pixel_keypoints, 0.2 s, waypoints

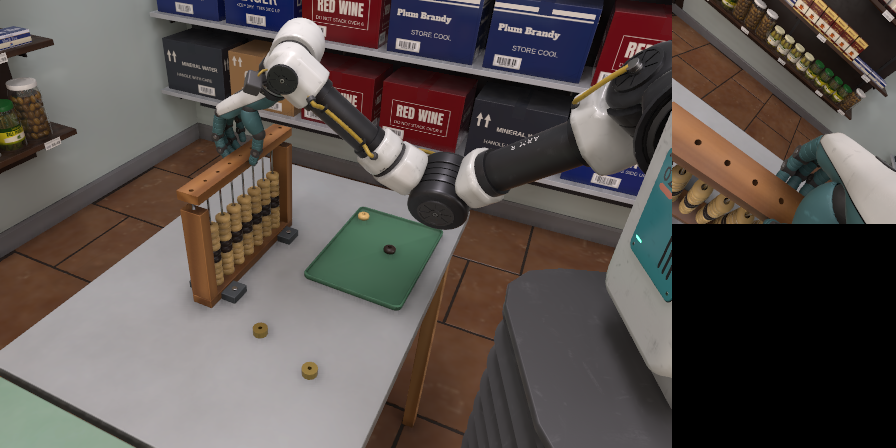R -166 -120 900, -4 83 56, -92 -26 31, 34, tips 15 23 124, 21 72 125, 4 72 125, -13 72 122, -28 69 110. Base. Camera 650, 4 -82 -57

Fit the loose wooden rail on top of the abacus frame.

R400301504414404506395397501t500528491i500484496m500491498r500495499l500500500 B500500500
